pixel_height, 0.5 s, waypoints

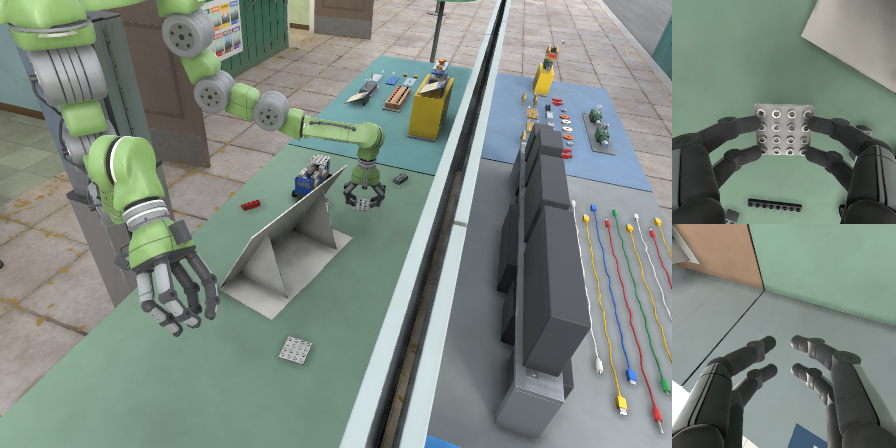R -188 489 397, 45 67 -59, 36 47 81, 16, tips 18 -16 147, 18 16 147, -18 16 146, -18 -16 146. L 130 813 1175, 0 100 0, -99 0 13, 46, tips 19 31 134, 18 -31 133, -18 -32 133, -18 32 133. Base. Camera 880, 3 61 79, 100 -5 0

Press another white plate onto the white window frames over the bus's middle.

R192317392500500500501t500500500i500500500m500501500r500500500 L347166156500510501485t500489496i500516495m500517494r500483495 B500500500
